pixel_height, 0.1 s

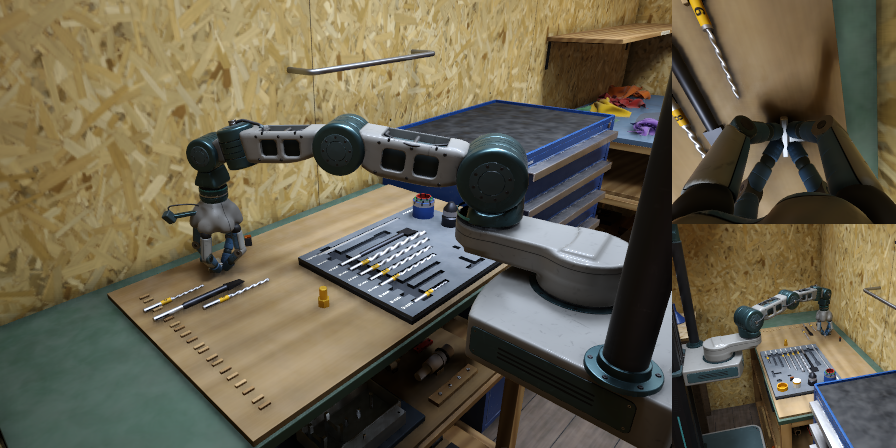R -277 538 978, -5 100 3, 31 -1 95, 15, tips 0 -15 156, 17 0 157, 0 19 157, -14 0 155. Base. Camera 567, -1 42 91, 100 3 0

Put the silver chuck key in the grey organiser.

R219261033500500500485t500519489i467500478m500469480r525500483 B500500500
